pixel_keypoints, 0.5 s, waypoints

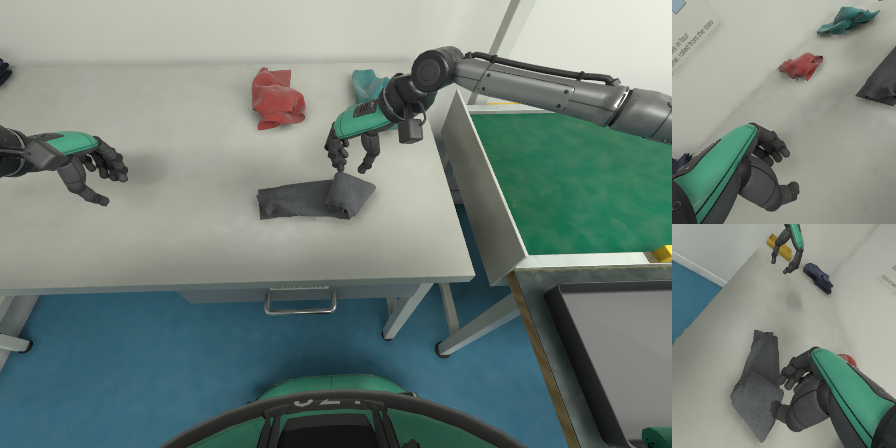R 30 -110 571, -1 54 84, -97 -22 13, 24, tips 15 28 124, 21 66 126, 4 66 125, -13 67 122, -27 69 109. L -385 -63 517, -1 54 84, -13 84 -53, 36, tips 15 -21 124, 21 -72 125, 4 -73 125, -12 -73 122, -28 -75 109. Base. Head -3 52. Camera 1308, 1 -54 -84

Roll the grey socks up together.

R530350524534432523502414523t500489500i500510500m500510500r500510500l500510500 L222360501265465498284424503t500501500i500500500m500501500r500500500l500500500 B500500500 E500500
